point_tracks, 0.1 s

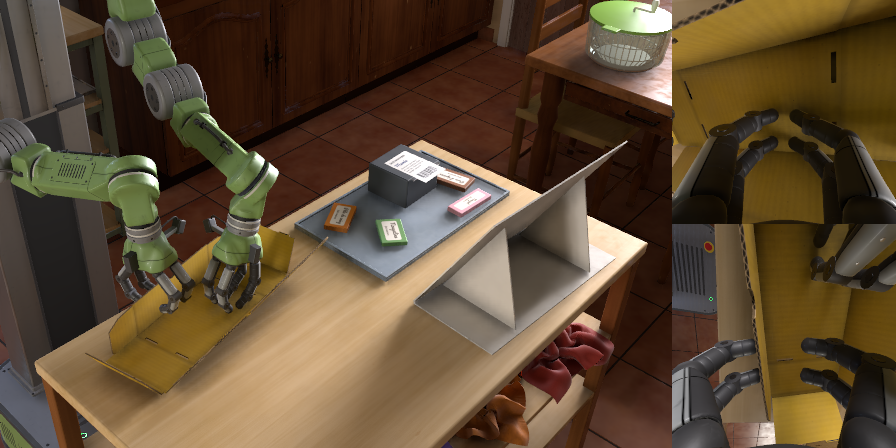R -316 144 1512, 7 84 53, 85 23 -47, 42, tips 18 -33 131, 18 25 130, -18 25 130, -18 -32 131. L -204 143 1583, -22 89 40, 63 -18 76, 11, tips 18 13 146, 18 -14 146, -18 -14 147, -18 13 146. Base. Camera 1068, 3 -81 -59
0: (147.3, 247.5, 1.448)
1: (147.2, 298.0, 1.527)
2: (173.0, 307.3, 1.498)
3: (0.018, -0.033, 0.131)
4: (0.018, 0.025, 0.130)
5: (-0.018, 0.025, 0.130)
6: (-0.018, -0.032, 0.131)
10: (238.2, 242.5, 1.536)
11: (233.1, 296.5, 1.595)
12: (221.1, 300.6, 1.571)
13: (0.018, 0.013, 0.146)
14: (0.018, -0.014, 0.146)
15: (-0.018, -0.014, 0.147)
16: (-0.018, 0.013, 0.146)
base: (0.000, 0.000, 0.000)

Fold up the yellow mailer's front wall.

0: (158.0, 254.1, 1.440)
1: (162.5, 306.3, 1.513)
2: (178.6, 312.1, 1.495)
3: (0.018, -0.018, 0.126)
4: (0.018, 0.011, 0.123)
5: (-0.018, 0.011, 0.123)
6: (-0.018, -0.011, 0.123)
10: (237.8, 245.1, 1.543)
11: (235.1, 297.7, 1.608)
12: (217.9, 303.7, 1.573)
13: (0.019, 0.026, 0.149)
14: (0.018, -0.014, 0.147)
15: (-0.018, -0.015, 0.147)
16: (-0.018, 0.014, 0.147)
